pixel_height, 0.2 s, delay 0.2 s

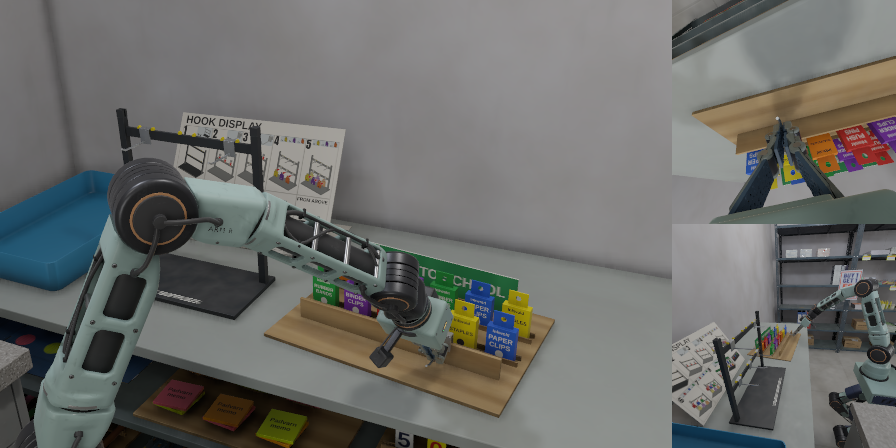R 162 725 1019, 31 79 53, -86 0 51, 2. Base. Camera 780, 0 43 90, 100 1 0

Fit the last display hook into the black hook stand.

R423318113498499500498 B500500500
